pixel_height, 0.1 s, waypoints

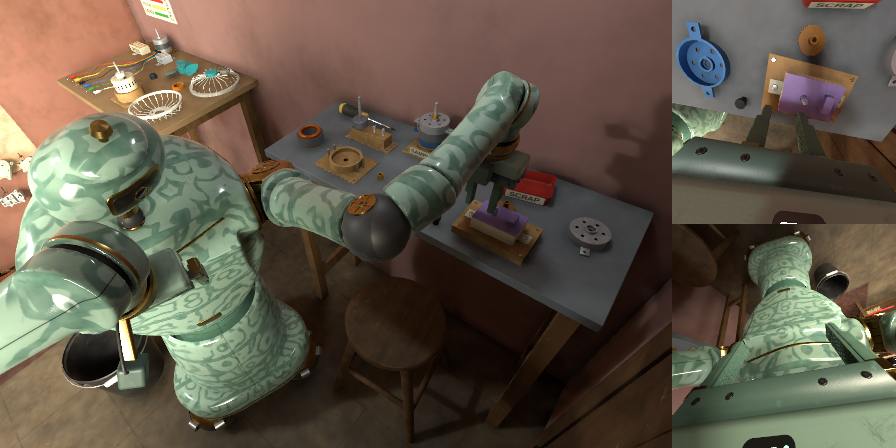R -280 408 266, -26 86 45, -87 0 -49, 110. L 233 520 520, 1 100 0, 75 -1 -67, 34. Base. Camera 610, -7 73 68, 100 10 0

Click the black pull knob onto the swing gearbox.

R158297202500500500500 L445203062501500501500 B500500500
